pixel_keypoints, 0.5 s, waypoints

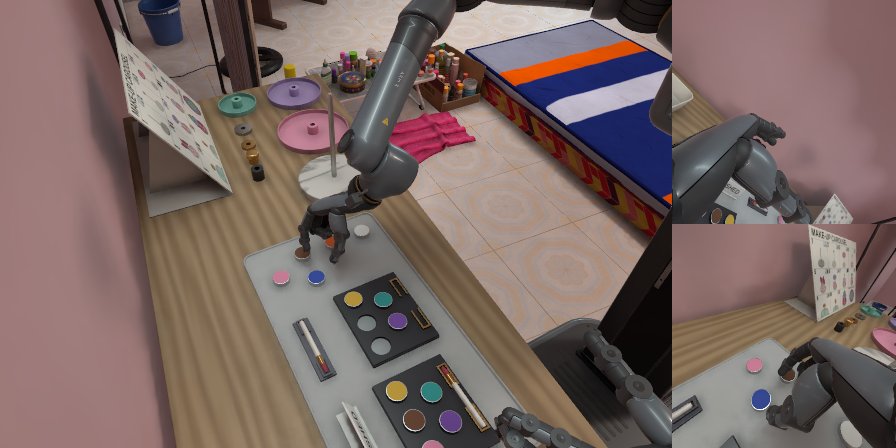R -27 49 937, -15 90 40, -76 -37 54, 28, tips 17 16 123, 26 77 125, 6 44 75, -13 40 66. L 205 148 456, -61 -59 53, 78 -56 28, 96, tips 17 13 122, 29 -106 124, 6 -107 125, -18 -107 121. Camera 1544, -4 -70 -71

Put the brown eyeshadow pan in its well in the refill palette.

R478434536475526537459510536t500500500i500501500m500500499r500500500 L844883500758677500677797500
